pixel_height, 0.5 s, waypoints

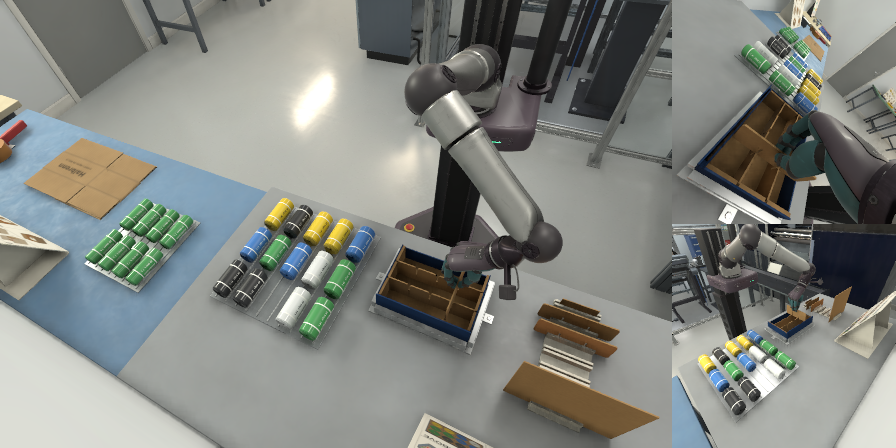R 191 846 480, -3 100 3, -91 -4 41, 0, tips 15 40 124, 22 53 124, 7 52 125, -10 43 56, -20 38 54. Base. Camera 955, -8 78 62, 99 11 0

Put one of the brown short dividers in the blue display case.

R456285095500501501500t502522491i498490496m498488493r500500499l501500500 B500500500
